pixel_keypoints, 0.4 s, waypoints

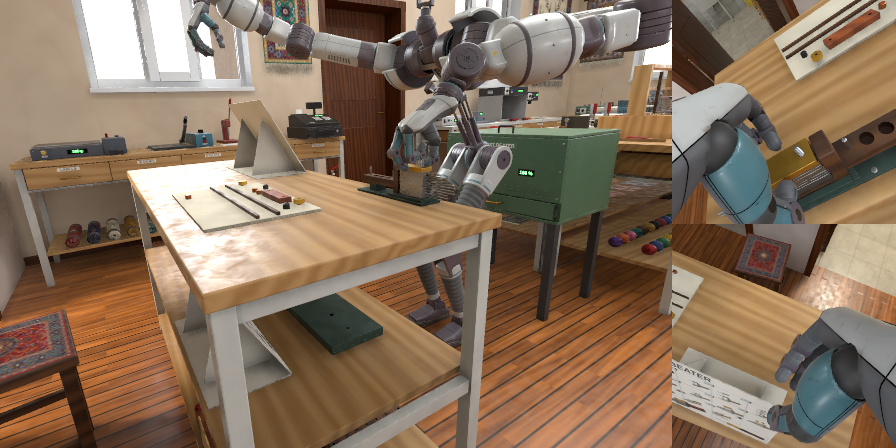R -474 -694 1472, 59 76 27, -71 64 -28, 30, tips 21 33 153, 30 83 154, 6 83 154. L 187 -126 881, 4 95 30, 84 -20 50, 24, tips 24 -27 133, 25 -89 135, 9 -54 89. Camera 1034, -4 -96 -29

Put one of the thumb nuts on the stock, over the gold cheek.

R358194500383231499375239501t500500500i500500500m500500500 L579334498584413496572415500t500500500i500501500m500499505
